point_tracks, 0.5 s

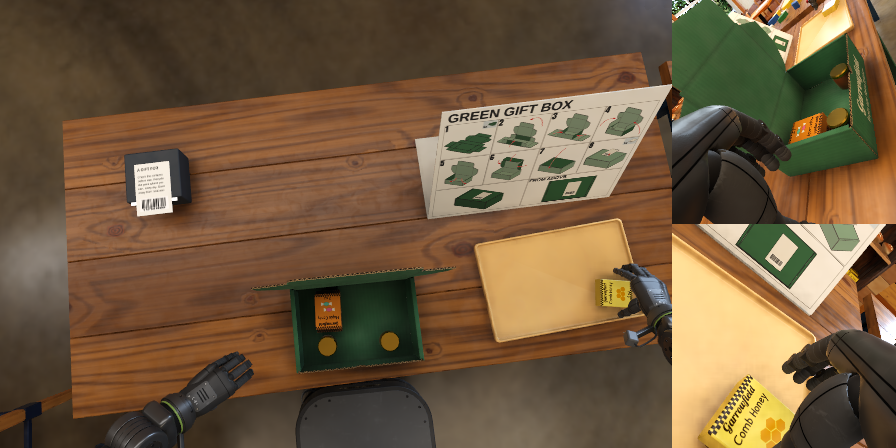R 605 145 1006, 0 16 99, 5 -99 16, 79, tips 12 -7 104, 18 85 105, 3 85 105, -10 86 102, -24 85 87. L -189 289 875, 15 5 99, -80 60 9, 52, tips 12 -7 105, 18 -72 105, 4 -72 105, -11 -72 102, -23 -74 92. Base. Camera 1851, 0 -16 -99
0: (658.0, 290.1, 0.888)
1: (621.2, 315.1, 0.998)
2: (618.8, 267.9, 1.014)
3: (0.012, -0.007, 0.104)
4: (0.018, 0.085, 0.105)
5: (0.003, 0.085, 0.105)
6: (-0.010, 0.086, 0.102)
7: (-0.024, 0.085, 0.087)
10: (205.7, 400.3, 0.757)
11: (217.6, 390.6, 0.878)
12: (248.0, 368.5, 0.872)
13: (0.012, -0.007, 0.105)
14: (0.018, -0.072, 0.105)
15: (0.004, -0.072, 0.105)
16: (-0.011, -0.072, 0.102)
17: (-0.023, -0.074, 0.092)
base: (0.000, 0.000, 0.000)

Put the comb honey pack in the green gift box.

0: (645.9, 290.6, 0.922)
1: (611.8, 314.5, 1.032)
2: (609.7, 269.0, 1.048)
5: (0.004, 0.085, 0.105)
6: (-0.010, 0.087, 0.102)
7: (-0.024, 0.086, 0.088)
10: (205.5, 400.9, 0.757)
11: (217.5, 391.0, 0.878)
12: (248.0, 368.9, 0.872)
15: (0.004, -0.072, 0.106)
17: (-0.023, -0.073, 0.092)
